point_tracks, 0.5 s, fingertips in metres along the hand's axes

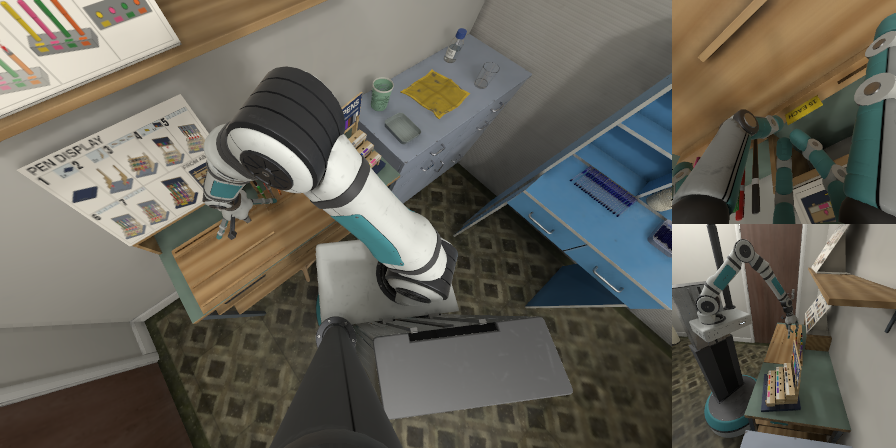R -340 -48 812, -18 12 98, -59 -81 -1, 14, tips 0 -15 146, 112 -36 130, 9 12 147, -9 12 147, -113 -37 129. Base. Camera 1705, 0 -36 -93
0: (232.5, 202.7, 0.695)
1: (244.0, 213.5, 0.812)
2: (238.5, 205.9, 0.812)
3 thumb: (0.000, -0.015, 0.146)
4 index: (0.112, -0.036, 0.130)
5 middle: (0.009, 0.012, 0.147)
6 ring: (-0.009, 0.012, 0.147)
7 little: (-0.113, -0.037, 0.129)
base: (0.000, 0.000, 0.000)

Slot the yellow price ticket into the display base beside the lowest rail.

0: (220.0, 203.2, 0.733)
1: (232.4, 213.2, 0.850)
2: (227.1, 205.9, 0.850)
3 thumb: (0.000, -0.014, 0.146)
4 index: (0.114, -0.037, 0.128)
7 little: (-0.112, -0.036, 0.130)
